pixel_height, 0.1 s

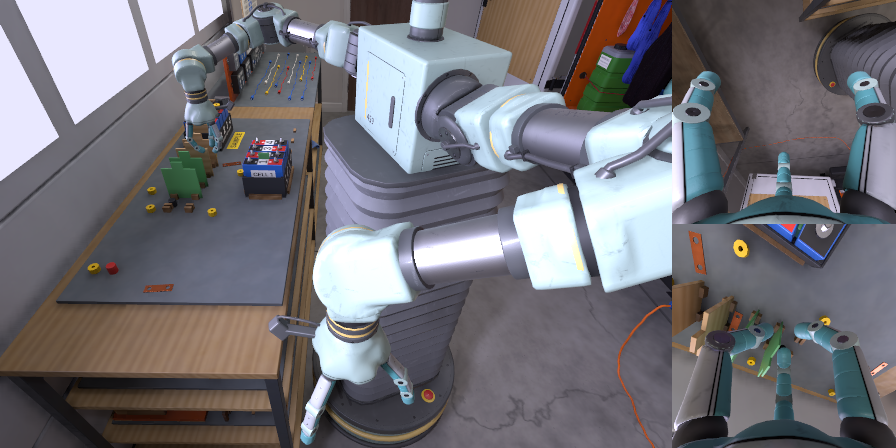R -392 537 1023, 1 100 2, -2 2 -100, 29, tips 0 -23 146, 20 11 147, -20 11 146. L 22 495 244, 0 100 0, -34 0 94, 142, tips 0 82 147, 71 -41 147, -71 -41 147. Base. Camera 729, 1 64 77, 100 -1 0

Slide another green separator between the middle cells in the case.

R184149189499499501501t500499500i500500500m500500500 L348384234500500500500 B500500500
